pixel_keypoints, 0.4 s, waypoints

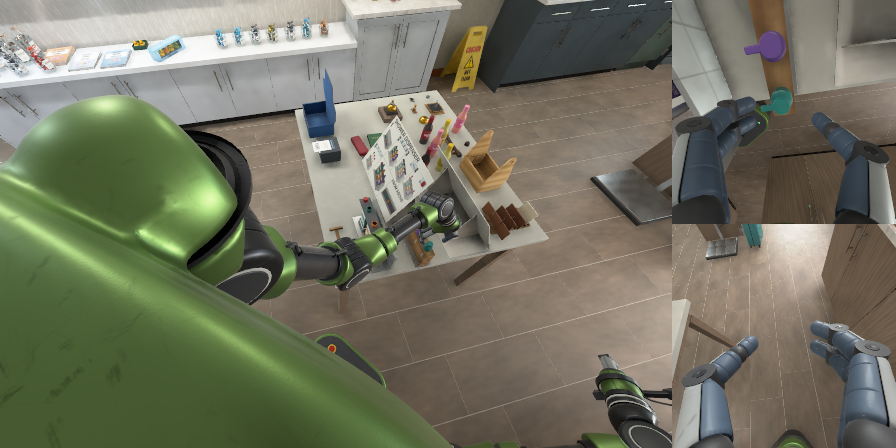R 688 381 588, 75 22 62, 16 85 -50, 57, tips 0 -38 146, 12 37 146, -12 36 146. L 371 59 931, 0 51 86, 100 2 -1, 62, tips 0 40 145, 12 -39 147, -12 -39 147. Base. Camera 1008, 0 -51 -86

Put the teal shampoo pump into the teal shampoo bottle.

R783751500772707503799768497t500500500i500500500m500500500 L605506537602530531584526536t500498500i500502500m500502500 B500500500
